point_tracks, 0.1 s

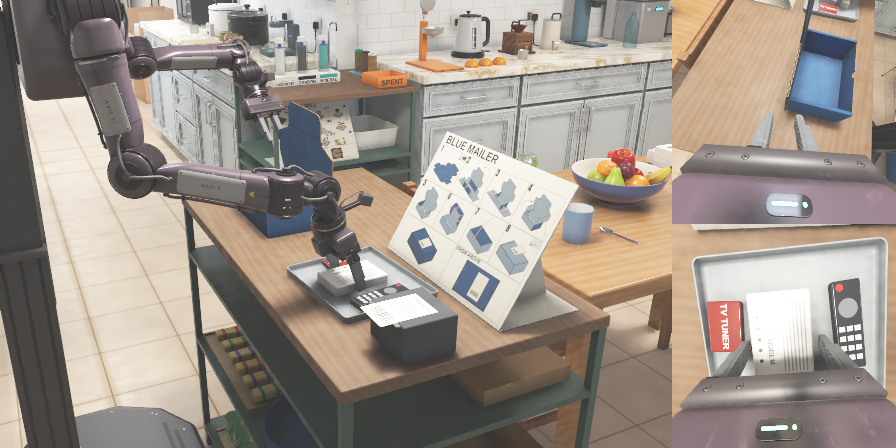R 24 106 1487, 27 82 50, 50 33 -80, 97. L -169 -240 1984, 40 89 -21, -80 23 -55, 30. Base. Camera 1545, -1 -93 -38
0: (330.6, 226.6, 1.427)
1: (332.8, 263.2, 1.534)
2: (361.3, 284.8, 1.440)
10: (257.9, 99.6, 2.010)
11: (266.4, 138.0, 1.970)
12: (281.8, 135.1, 1.998)
base: (0.000, 0.000, 0.000)

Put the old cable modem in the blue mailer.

0: (330.1, 228.4, 1.427)
1: (332.4, 264.9, 1.535)
2: (360.8, 286.6, 1.441)
10: (257.8, 99.6, 2.010)
11: (266.3, 138.0, 1.970)
12: (281.7, 135.1, 1.998)
